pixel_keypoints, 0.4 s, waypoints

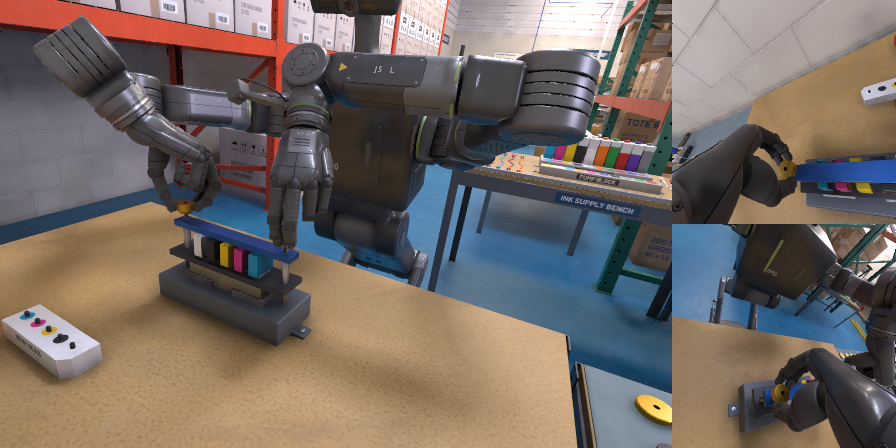R -234 -33 581, -9 92 37, 90 -9 43, 20, tips 13 29 124, 24 64 125, 6 64 124, -10 43 56, -22 42 51. L -66 12 508, -9 92 37, 1 -37 93, 20, tips 15 -30 124, 24 -64 125, 6 -65 125, -11 -43 56, -22 -42 51. Base. Camera 1161, 9 -92 -38

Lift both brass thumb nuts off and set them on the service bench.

R348331547345445558360446531t502516495i498491497m500492497r500500500l501499501 L479364519476492502469500533t502483494i499508498m500509496r500500500l500500500 B500500500
